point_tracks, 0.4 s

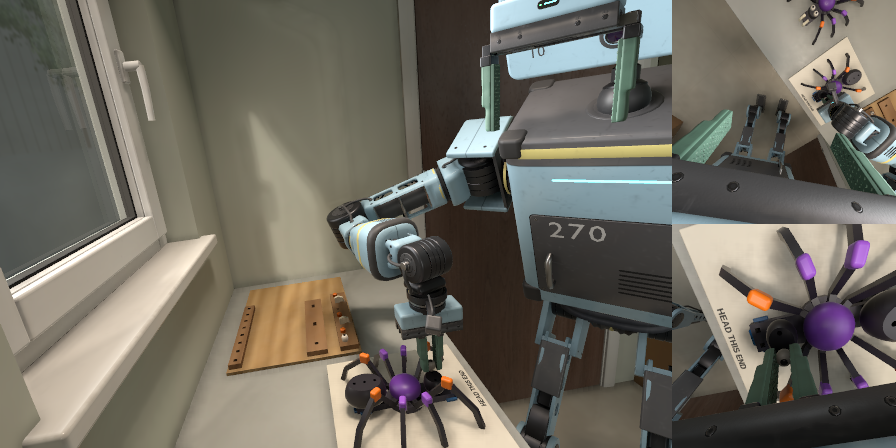R 178 260 666, 12 96 26, -99 15 -7, 14. L 234 -119 389, 12 96 27, -73 -10 67, 110. Base. Camera 1290, -12 -96 -27
0: (426.3, 304.2, 0.635)
1: (438.7, 359.9, 0.668)
2: (421.0, 363.1, 0.665)
10: (554.1, -9.5, 0.357)
11: (488.1, 120.2, 0.433)
12: (624.9, 107.5, 0.345)
base: (0.000, 0.000, 0.000)

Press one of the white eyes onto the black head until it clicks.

0: (426.5, 308.8, 0.638)
1: (435.4, 364.7, 0.670)
2: (424.8, 366.6, 0.669)
10: (554.0, -9.5, 0.357)
11: (488.0, 120.2, 0.433)
12: (624.8, 107.4, 0.345)
